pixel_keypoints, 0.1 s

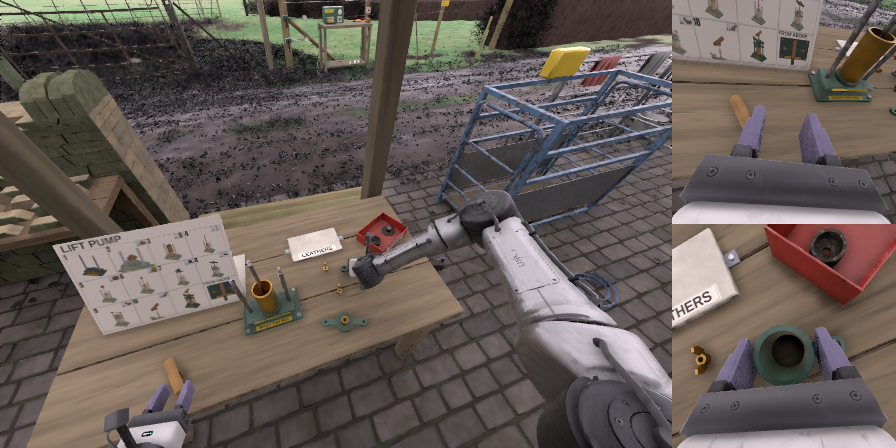R 90 143 842, -1 4 100, 100 -2 2, 70. L -357 375 522, -11 -43 90, 99 -9 8, 43. Base. Camera 1521, 0 -67 -74

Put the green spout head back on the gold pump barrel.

R528565500517558500531557500 B500500500
